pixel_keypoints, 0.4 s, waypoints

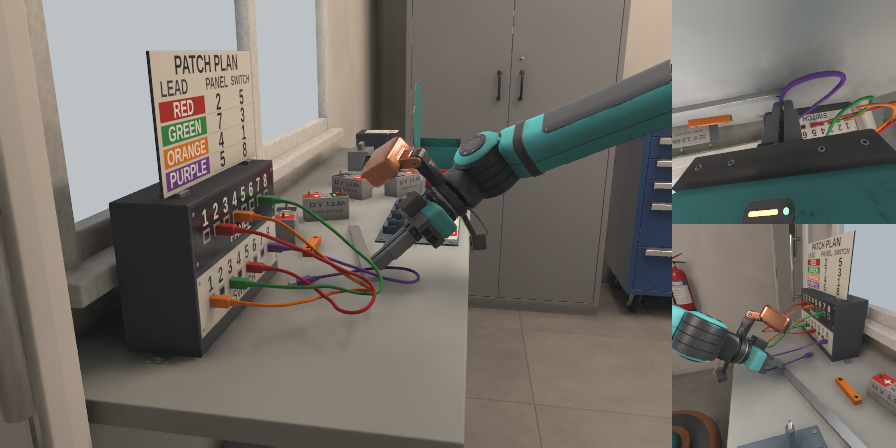R 71 57 947, -74 67 5, 18 26 -95, 4. Camera 349, -2 -96 -27

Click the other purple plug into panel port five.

R626483510568549528568555533
